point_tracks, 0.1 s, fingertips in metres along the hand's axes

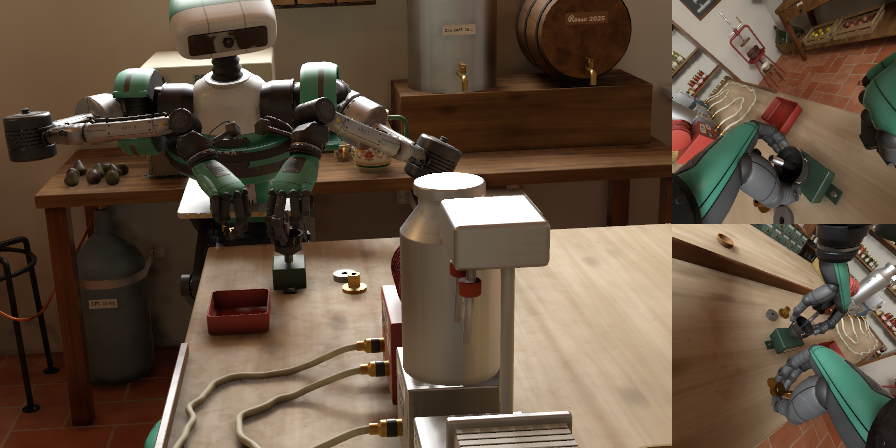R -198 10 1943, 4 95 30, 69 19 -69, 13, tips 15 29 124, 24 58 126, 7 56 126, -10 43 56, -22 42 51. L -88 12 1831, 4 96 29, 40 -28 87, 55, tips 15 -13 125, 24 -83 126, 6 -82 125, -10 -41 66, -22 -39 60. Base. Camera 640, -4 -96 -29
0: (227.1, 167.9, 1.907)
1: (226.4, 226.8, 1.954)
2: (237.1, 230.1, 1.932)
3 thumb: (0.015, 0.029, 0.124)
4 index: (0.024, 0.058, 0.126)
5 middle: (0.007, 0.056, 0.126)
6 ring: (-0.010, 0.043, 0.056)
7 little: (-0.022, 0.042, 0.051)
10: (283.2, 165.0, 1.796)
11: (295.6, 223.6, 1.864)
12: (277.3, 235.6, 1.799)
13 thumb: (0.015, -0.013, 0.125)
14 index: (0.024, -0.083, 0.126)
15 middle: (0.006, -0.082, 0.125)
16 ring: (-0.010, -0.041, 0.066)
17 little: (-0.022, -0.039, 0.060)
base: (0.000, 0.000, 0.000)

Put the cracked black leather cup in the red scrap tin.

0: (227.1, 167.9, 1.907)
1: (228.5, 227.4, 1.950)
2: (235.0, 229.4, 1.936)
3 thumb: (0.016, 0.036, 0.122)
4 index: (0.023, 0.052, 0.124)
5 middle: (0.007, 0.055, 0.125)
7 little: (-0.021, 0.041, 0.052)
10: (283.2, 166.4, 1.798)
11: (294.9, 225.4, 1.863)
12: (278.1, 236.4, 1.803)
13 thumb: (0.015, -0.014, 0.125)
14 index: (0.024, -0.079, 0.126)
15 middle: (0.006, -0.077, 0.125)
17 little: (-0.021, -0.039, 0.060)
